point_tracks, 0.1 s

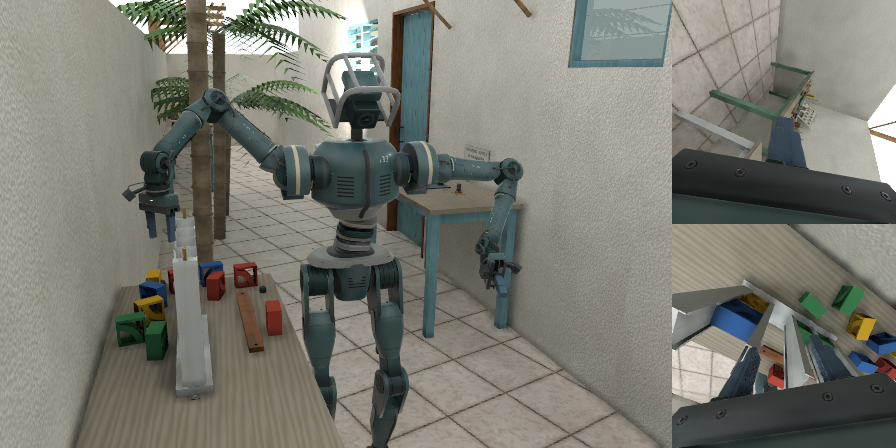R -489 33 1536, 1 96 28, -86 -14 49, 64. L 494 204 1619, 0 59 -81, 0 -81 -59, 0. Base. Camera 865, 0 -96 -27
0: (157.0, 193.1, 1.502)
1: (171.9, 236.9, 1.516)
2: (150.7, 232.5, 1.556)
10: (492.3, 265.5, 1.716)
11: (502.2, 289.2, 1.613)
12: (501.0, 294.2, 1.625)
base: (0.000, 0.000, 0.000)

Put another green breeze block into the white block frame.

0: (152.6, 195.1, 1.521)
1: (163.1, 239.5, 1.526)
2: (150.3, 232.7, 1.586)
10: (492.3, 265.5, 1.717)
11: (502.2, 289.2, 1.613)
12: (501.0, 294.2, 1.625)
